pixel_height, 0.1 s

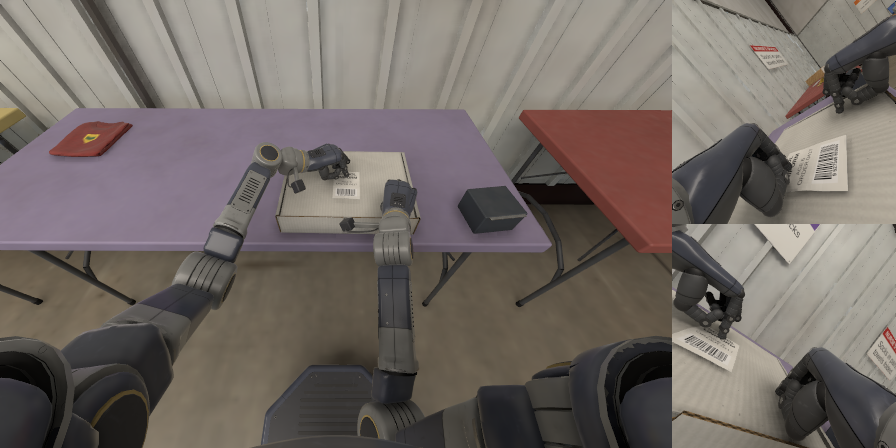R 149 481 467, 15 76 64, 18 -65 73, 0, tips 21 44 80, 17 49 125, 6 44 74, -10 40 66, -22 39 59. L 26 479 559, 50 83 24, -75 56 -35, 0, tips 21 -44 80, 17 -51 125, 6 -44 74, -10 -40 66, -22 -39 60. Base. Camera 561, 0 79 61, 100 0 0

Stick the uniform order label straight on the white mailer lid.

R389198071498500500500t501500501i500500500m500500501r500500500l500500500 L344176074499500501500t500500500i498493501m500500500r500500500l500500500 B500500500
